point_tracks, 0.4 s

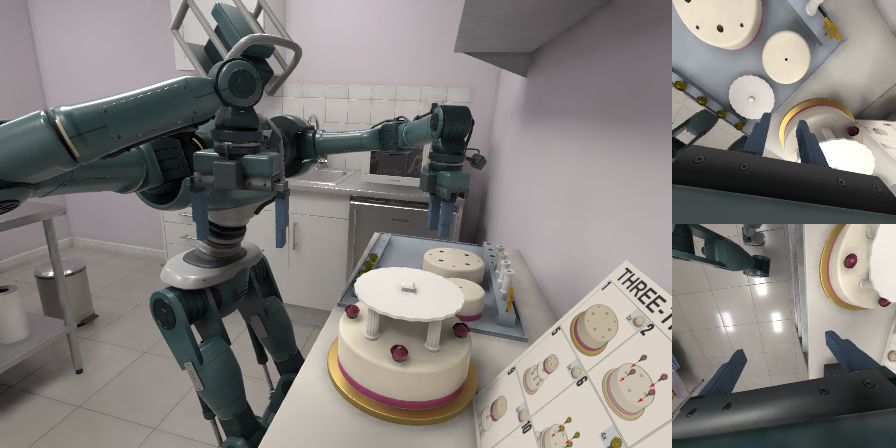R -140 16 546, -4 95 30, 99 8 -13, 110. L 210 7 758, -3 95 30, 21 30 -93, 36. Base. Camera 438, 4 -95 -30
0: (237.0, 151.7, 0.510)
1: (199.0, 230.0, 0.555)
2: (282.9, 237.7, 0.537)
10: (444.5, 168.3, 0.722)
11: (444.1, 231.0, 0.732)
12: (431.1, 222.5, 0.784)
base: (0.000, 0.000, 0.000)

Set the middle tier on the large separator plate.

0: (236.5, 151.8, 0.510)
1: (198.7, 230.2, 0.554)
2: (282.6, 237.7, 0.537)
10: (444.3, 168.3, 0.721)
11: (444.0, 231.0, 0.731)
12: (431.0, 222.5, 0.784)
base: (0.000, 0.000, 0.063)
